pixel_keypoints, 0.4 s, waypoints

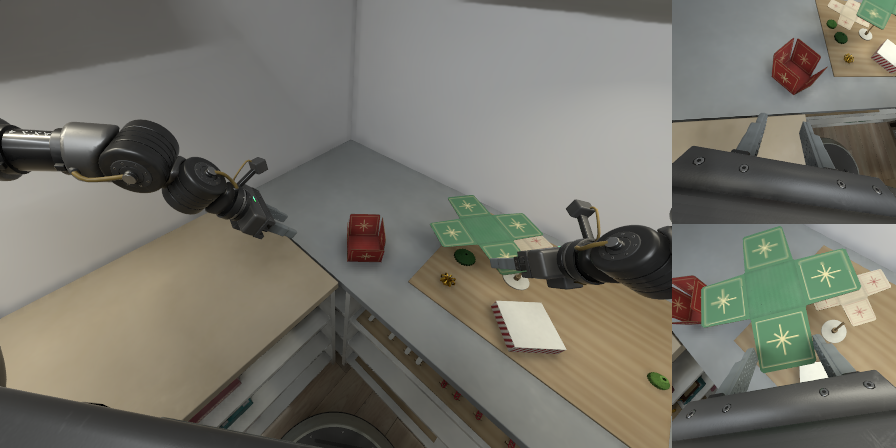R 375 77 530, -8 14 99, 99 -10 9, 78. L -114 2 578, 56 30 77, 48 64 -61, 46. Base. Camera 1420, 0 -69 -73

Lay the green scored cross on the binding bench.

R692525474616554435642524487 L404471500 B500500500
